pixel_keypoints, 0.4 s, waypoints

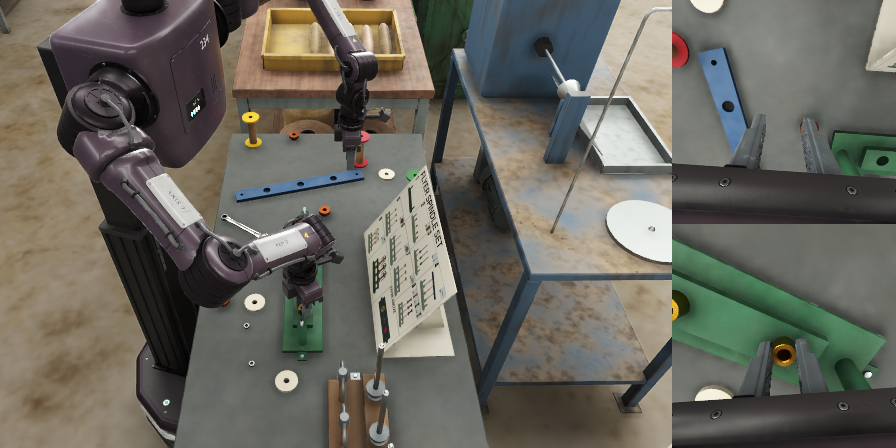R -79 200 1314, -2 70 71, 52 62 -59, 21. L 39 -176 1522, -1 70 71, 2 71 -70, 33. Base. Camera 1124, 2 -70 -72

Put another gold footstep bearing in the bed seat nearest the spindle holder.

R466579503465621498469630508 L515351499513414500513396499 B500500500
